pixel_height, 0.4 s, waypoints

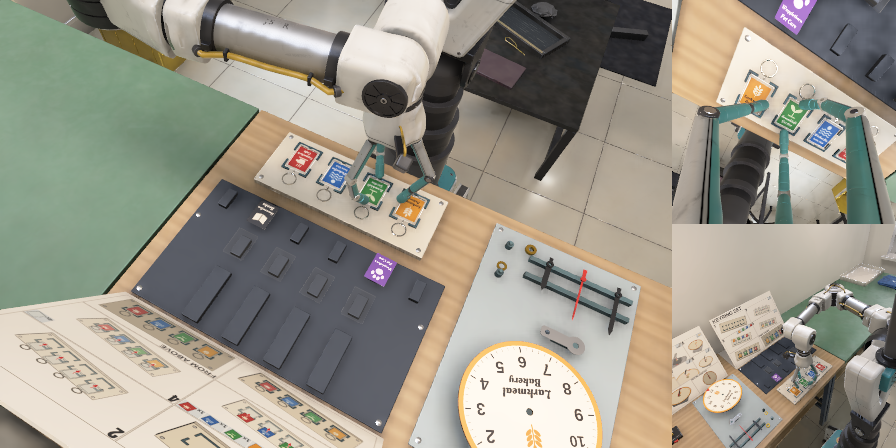R 101 619 424, 3 100 -1, -89 3 45, 53, tips 0 -33 200, 28 16 199, -28 16 199. Camera 644, 3 87 50, 100 -4 0

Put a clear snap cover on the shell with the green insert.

R378188055481478502497t500501500i499499501m501500501
